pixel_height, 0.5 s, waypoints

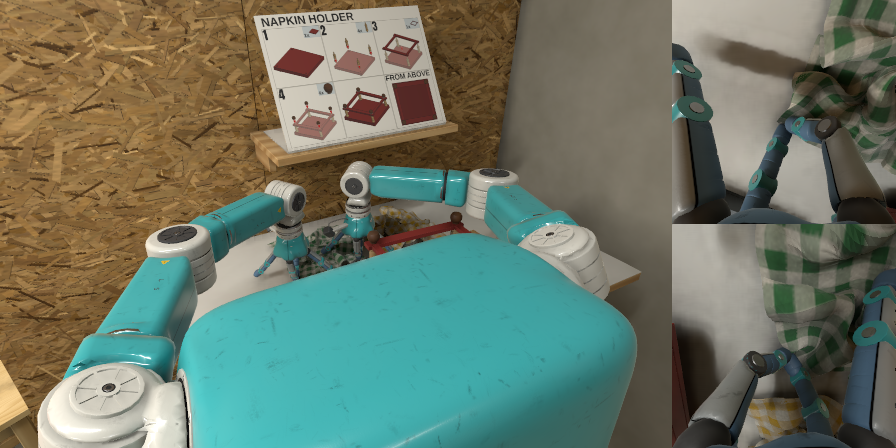R 34 591 895, 0 100 5, 17 -4 98, 0, tips 0 0 122, 90 0 114, 0 6 123, -92 0 112. L -121 590 811, 1 100 6, 7 -6 100, 0, tips 0 11 123, 92 0 112, 0 2 124, -96 0 109. Base. Camera 603, -2 49 87, 100 4 0

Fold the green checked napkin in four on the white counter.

R358256009500500500501t500534462i495500504m500456440r510500507 L295277009500500500501t500465467i494500504m500539438r509500507 B500500500
